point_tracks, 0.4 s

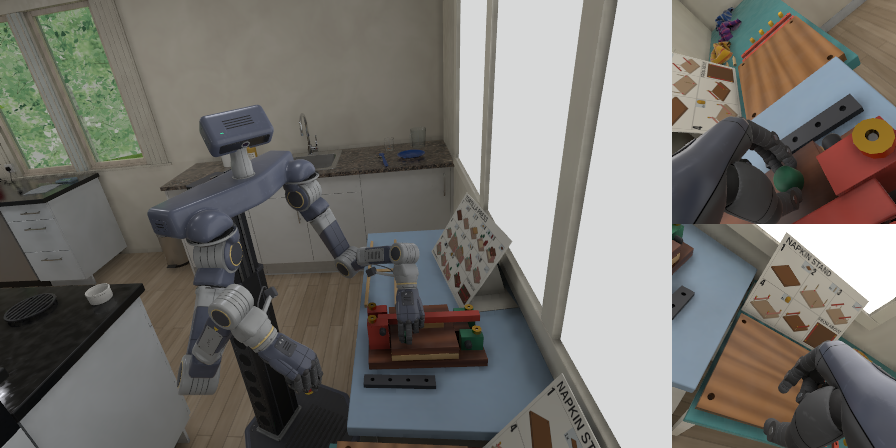R -68 343 801, 13 89 43, 94 3 -34, 18, tips 15 24 125, 16 69 125, 7 44 74, -10 40 66, -22 39 59. L 203 324 1102, 13 89 44, 9 -46 89, 20, tips 16 -31 124, 24 -64 126, 6 -67 125, -10 -40 62, -21 -39 56. Base. Camera 887, -13 -89 -43
0: (293.4, 341.1, 0.750)
1: (295.3, 382.2, 0.808)
2: (311.5, 385.2, 0.795)
3: (0.015, 0.024, 0.125)
4: (0.016, 0.069, 0.125)
5: (0.007, 0.044, 0.074)
6: (-0.010, 0.040, 0.066)
7: (-0.022, 0.039, 0.059)
10: (402.1, 300.8, 1.049)
11: (403.7, 328.5, 1.120)
12: (404.7, 338.3, 1.084)
13: (0.016, -0.031, 0.124)
14: (0.024, -0.064, 0.126)
15: (0.006, -0.067, 0.125)
16: (-0.010, -0.040, 0.062)
17: (-0.021, -0.039, 0.056)
base: (0.000, 0.000, 0.000)

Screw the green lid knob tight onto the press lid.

0: (293.5, 341.4, 0.749)
1: (295.4, 382.5, 0.807)
2: (311.5, 385.5, 0.795)
3: (0.015, 0.023, 0.125)
7: (-0.021, 0.039, 0.059)
10: (402.8, 300.6, 1.049)
11: (408.2, 331.5, 1.106)
12: (401.6, 335.5, 1.095)
13: (0.016, -0.034, 0.124)
14: (0.024, -0.062, 0.126)
15: (0.006, -0.066, 0.125)
